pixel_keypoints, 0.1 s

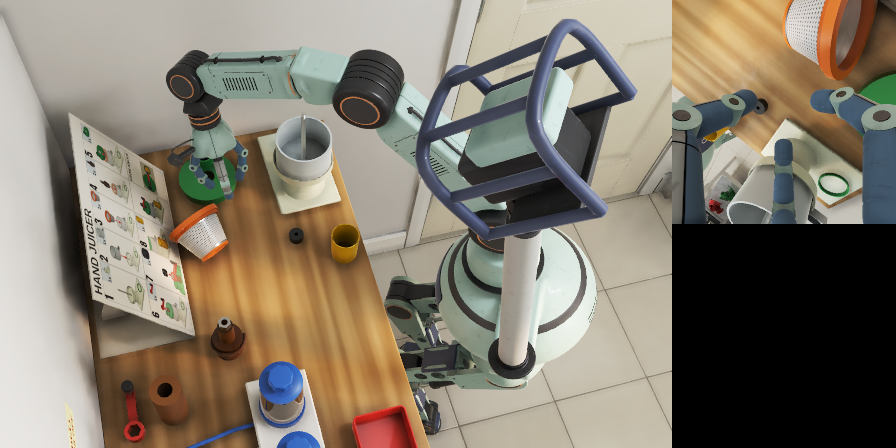R -224 -83 1656, 16 75 64, -26 -60 76, 51, tips 0 -34 147, 29 17 147, -29 16 147. Base. Camera 1570, 4 -51 -86

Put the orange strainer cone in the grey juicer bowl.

R372367506385457502390424506t500501500i500500500m500501500
